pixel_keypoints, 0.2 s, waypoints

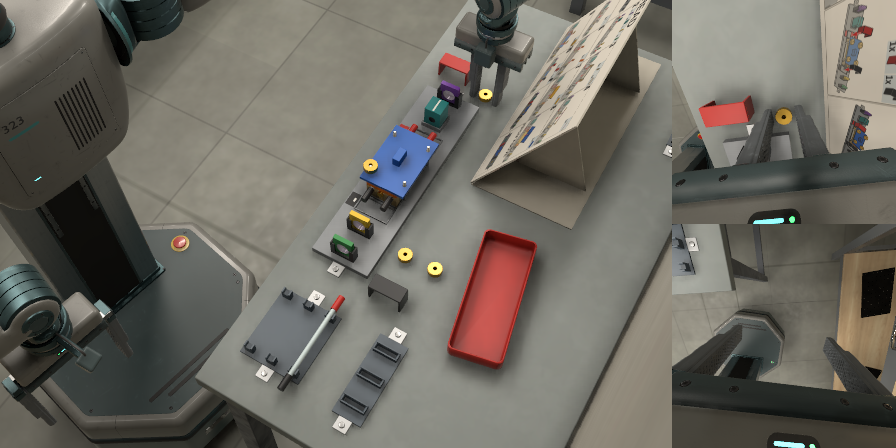R -356 224 1258, 5 51 86, -69 63 -34, 128. L 281 -244 1653, 5 51 86, 85 43 -30, 34. Base. Camera 2198, -5 -51 -86

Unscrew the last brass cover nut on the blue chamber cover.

R224683500291680500210787500 L654235495661309496635292496 B500500500
